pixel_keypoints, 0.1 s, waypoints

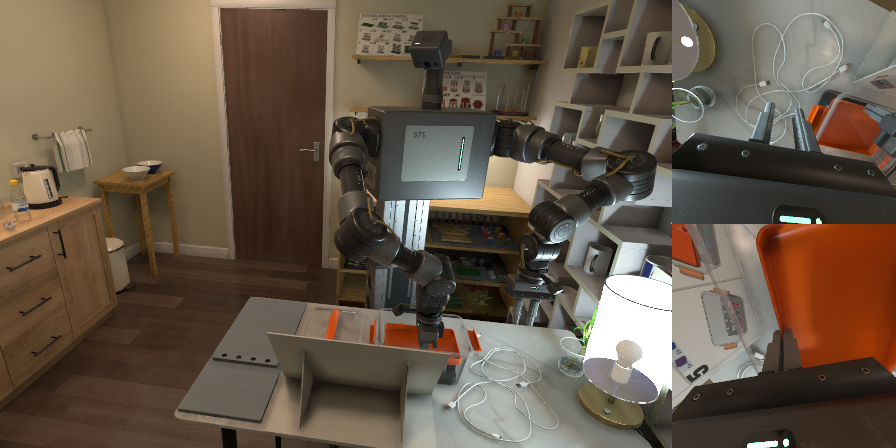R 247 377 1129, -4 93 36, 11 -35 93, 2. L 502 259 1068, -7 96 27, -100 -8 3, 26. Base. Camera 838, 3 -93 -36

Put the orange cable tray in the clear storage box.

R589646503584701506585696499 L693580500676640500693643500 B500500500
